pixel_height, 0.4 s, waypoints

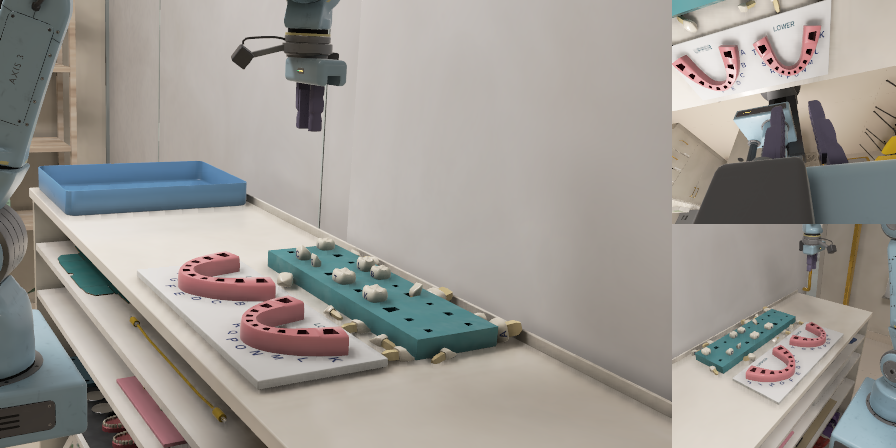R -36 140 1199, 1 100 -1, 50 -2 -87, 25. Base. Camera 471, 1 23 97, 100 -6 0

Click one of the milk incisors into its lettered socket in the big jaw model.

R374122322497501497501
